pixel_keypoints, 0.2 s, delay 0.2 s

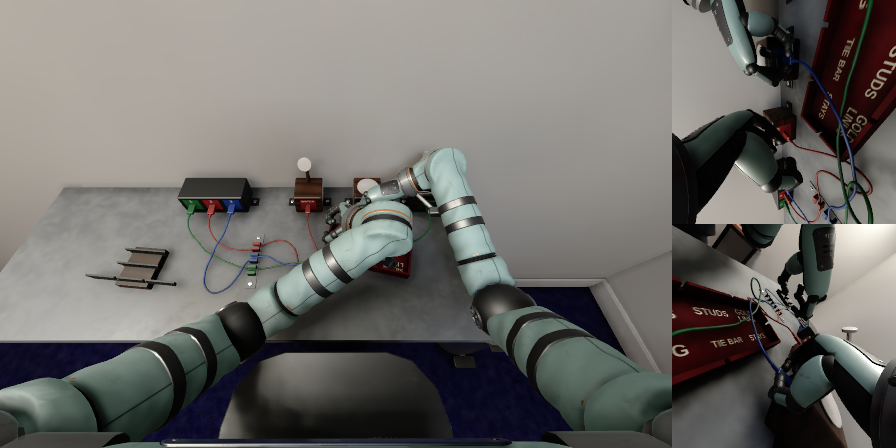R 78 -28 645, -28 47 84, -96 -6 -28, 1, tips 16 30 90, 15 49 91, 5 38 53. L -26 11 561, -69 40 61, -12 77 -63, 12, tips 14 -22 90, 14 -57 91, 5 -36 62. Base. Head 0 50. Camera 555, 0 -54 -84

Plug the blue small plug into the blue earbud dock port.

R552446490533479501528479504t499518491i506479480m500500500 L529470501486516497488495504t500501500i500500500m500500499 B500500500
